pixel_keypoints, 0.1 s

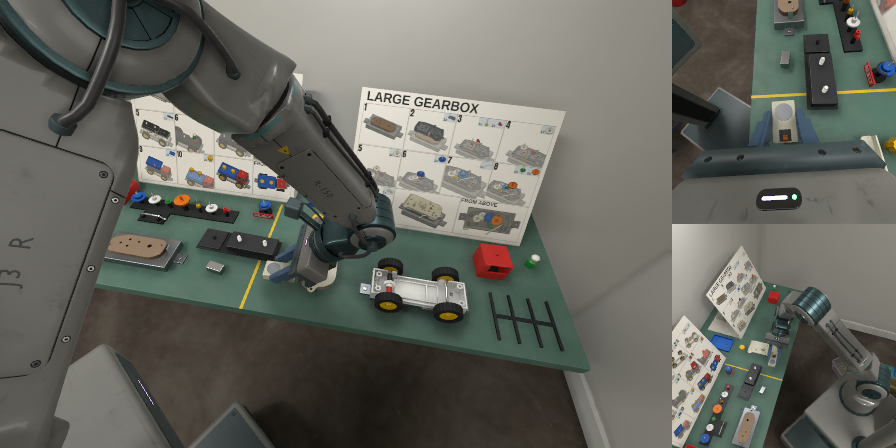R -108 85 576, -71 40 58, 12 -74 66, 33. Camera 550, 5 -66 -75

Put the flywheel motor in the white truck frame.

R496512496450575479451545469
